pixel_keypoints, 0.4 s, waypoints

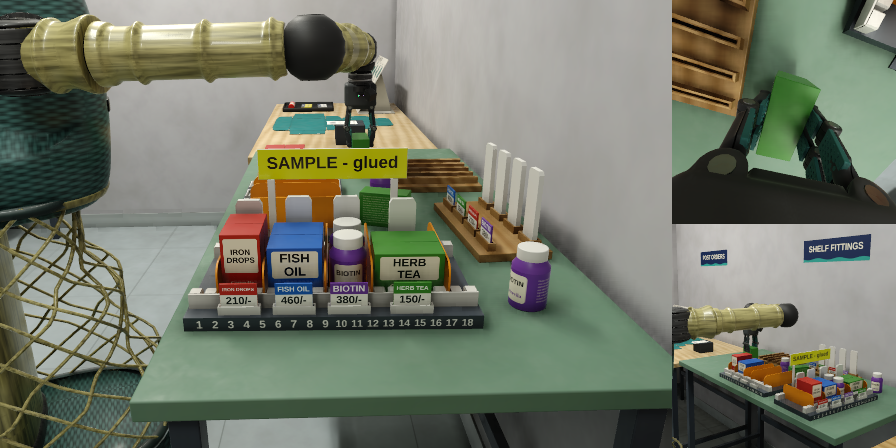R 64 -228 1505, 1 94 34, -100 2 -3, 44. Base. Camera 384, -1 -94 -33

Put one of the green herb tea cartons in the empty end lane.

R515263450525337445505335456
